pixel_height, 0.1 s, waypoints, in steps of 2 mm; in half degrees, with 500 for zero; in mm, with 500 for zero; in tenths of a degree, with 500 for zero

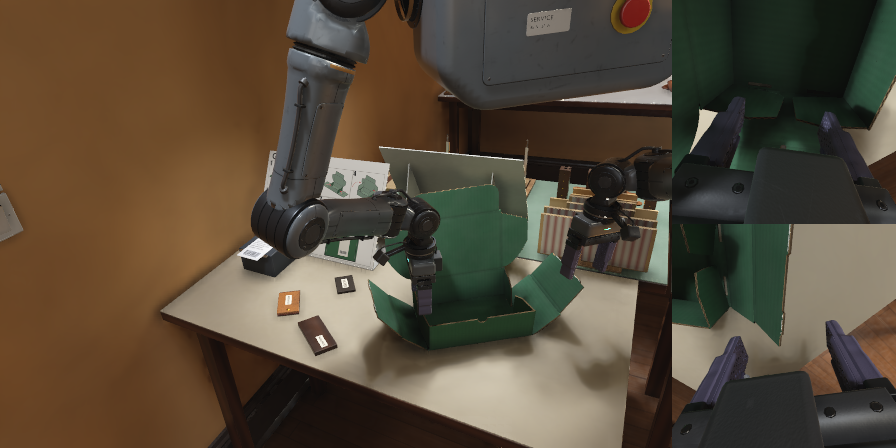R 463 643 875, -14 99 -2, 93 14 35, 80. L 116 700 896, 0 100 2, 3 2 -100, 75. Base. Camera 1565, -5 48 88, 99 11 0

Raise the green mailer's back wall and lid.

R585266461500502501500 L419300427498500500502 B500500500
